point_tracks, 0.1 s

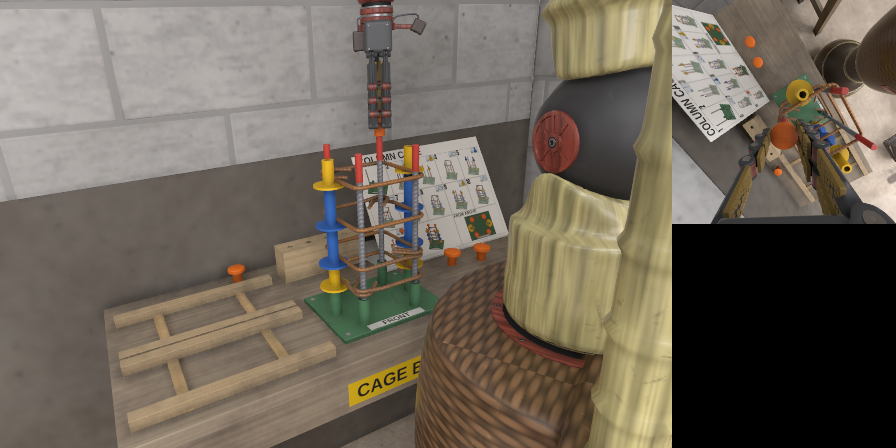R 88 -220 942, 6 93 35, -4 35 -93, 39. Base. Camera 518, -5 -94 -35
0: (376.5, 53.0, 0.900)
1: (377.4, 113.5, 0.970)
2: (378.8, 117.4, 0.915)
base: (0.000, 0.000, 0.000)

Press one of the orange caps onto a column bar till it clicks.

0: (376.4, 56.7, 0.902)
1: (377.4, 117.1, 0.968)
2: (378.7, 120.6, 0.921)
